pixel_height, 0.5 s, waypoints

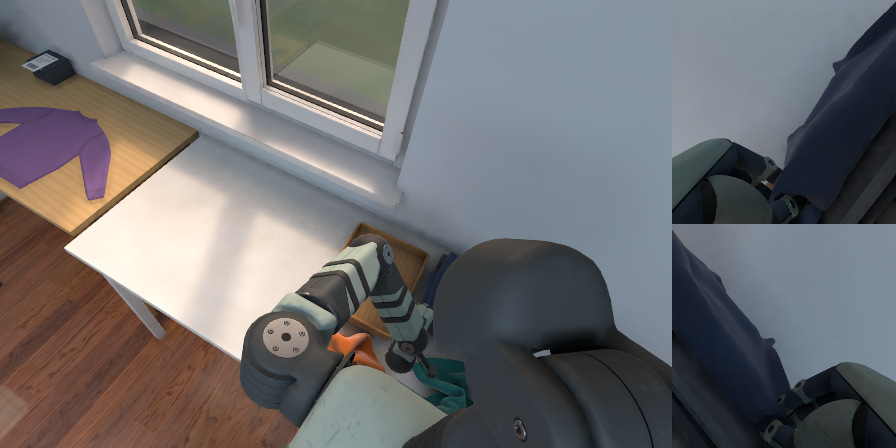R 508 978 313, 24 87 44, 35 -50 80, 0, tips 17 39 102, 18 53 106, 3 50 105, -11 46 103. L 304 977 425, 23 86 45, -47 51 -72, 0, tips 14 -43 100, 19 -50 106, 2 -43 104, -11 -41 103. Base. Camera 1028, 5 80 60, 100 -7 0

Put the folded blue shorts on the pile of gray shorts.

R505362048500502500500t502532476i498473486m501488494r500500499 L421318048499501501500t505472478i497528486m502509494 B500500500
